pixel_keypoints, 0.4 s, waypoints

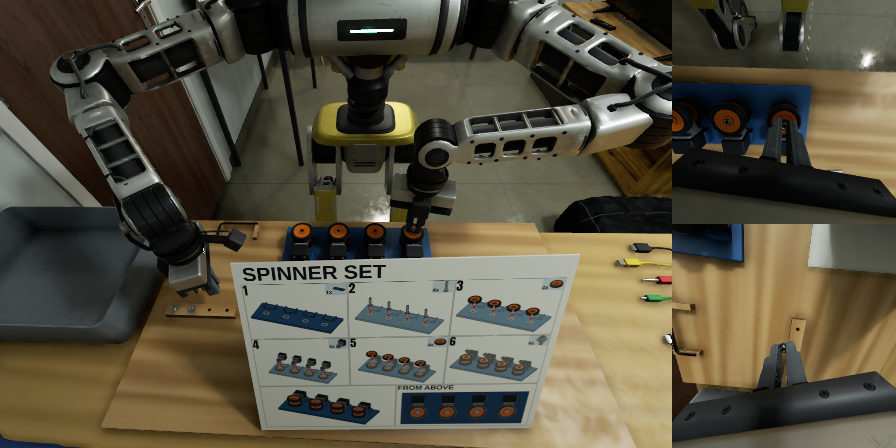R -231 114 569, 5 62 78, 30 74 -60, 9. L 164 5 640, 4 62 78, 97 17 -19, 8. Base. Camera 593, -4 -62 -78

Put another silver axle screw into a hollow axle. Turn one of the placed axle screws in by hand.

R384496535401550521409556540 L587441499579507493574497505 B500500500
